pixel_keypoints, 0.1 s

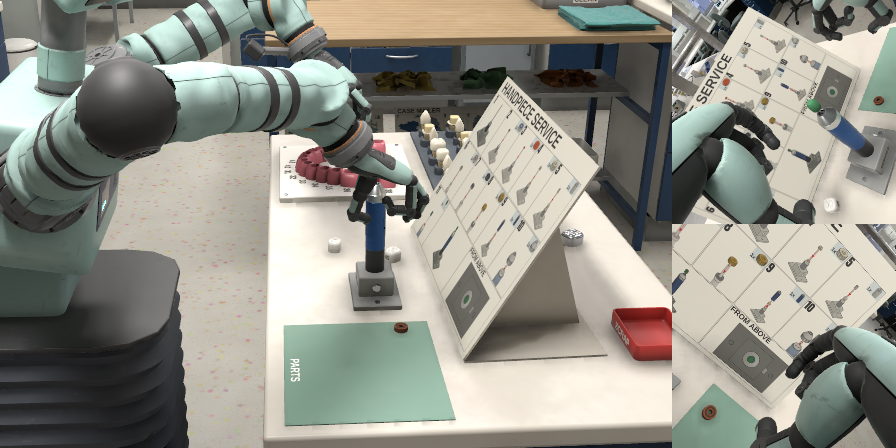R 67 0 1178, 0 88 47, 100 -3 5, 26, tips 13 11 92, 14 63 91, 5 36 62. L 4 -138 1339, 4 92 39, -90 -14 41, 34, tips 12 -7 93, 13 -71 94, 5 -36 62. Base. Camera 642, 0 -91 -40

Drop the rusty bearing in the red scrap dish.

R556398509538524511569522511t500501500i501496500m500500500 L481221523465337522502343523t501500500i500499500m500500500 B500500500
